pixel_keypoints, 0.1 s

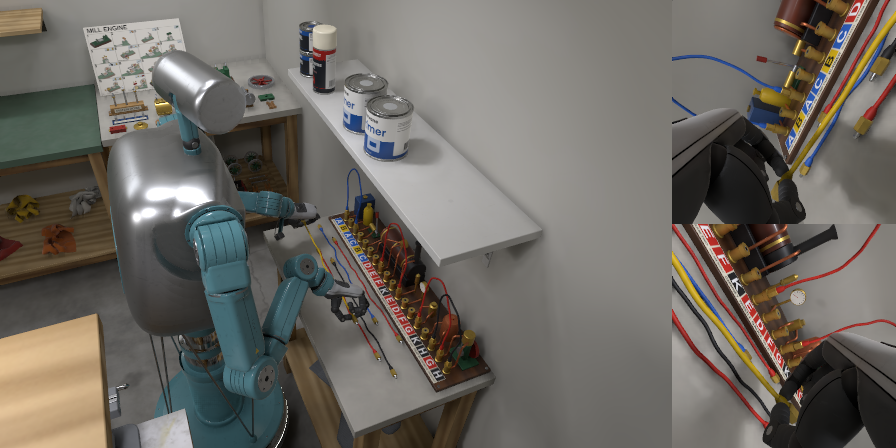R 50 256 1342, 22 92 32, 94 -28 17, 0, tips 18 36 106, 19 56 108, 7 44 65. L -101 1 1634, -7 40 92, -93 32 -20, 0, tips 18 -35 106, 19 -56 108, 7 -44 66. Base. Camera 1131, 3 -76 -65

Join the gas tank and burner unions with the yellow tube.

R508581501514644500521640500t500503499i500497498m500500500 L469475500465500500471497500t500498499i500503499m500500500 B500500500
